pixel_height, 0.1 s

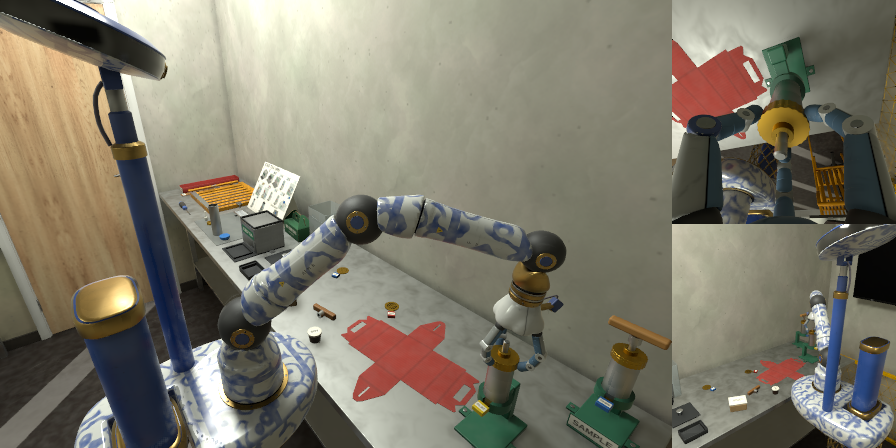R 337 558 572, -8 100 5, -20 3 -98, 53, tips 0 -35 146, 30 17 146, -30 18 146. Base. Camera 789, -1 40 92, 100 2 0

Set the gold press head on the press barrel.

R503355229499559500485t500509498i486494496m513491495 B500500500
